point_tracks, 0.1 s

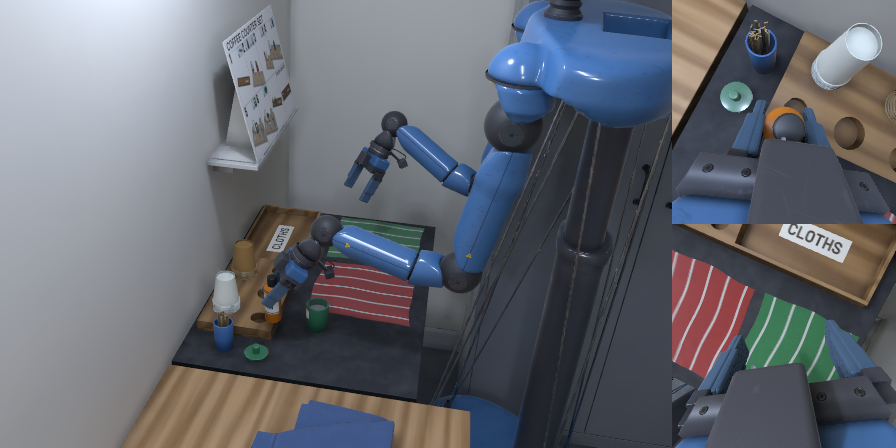R 62 -99 2065, -47 84 25, -41 -46 79, 94. L -163 174 1693, -63 70 32, -10 -49 87, 43. Base. Camera 1101, 4 -87 -49
0: (375.9, 154.2, 2.035)
1: (364.6, 197.7, 2.020)
2: (347.9, 181.4, 2.110)
10: (298.2, 260.6, 1.655)
11: (267.4, 287.3, 1.721)
12: (268.0, 302.1, 1.666)
base: (0.000, 0.000, 0.000)

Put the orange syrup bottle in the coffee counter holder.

0: (376.1, 154.1, 2.035)
1: (364.8, 197.7, 2.020)
2: (348.1, 181.4, 2.110)
10: (286.2, 258.0, 1.666)
11: (257.4, 283.4, 1.736)
12: (255.3, 296.9, 1.686)
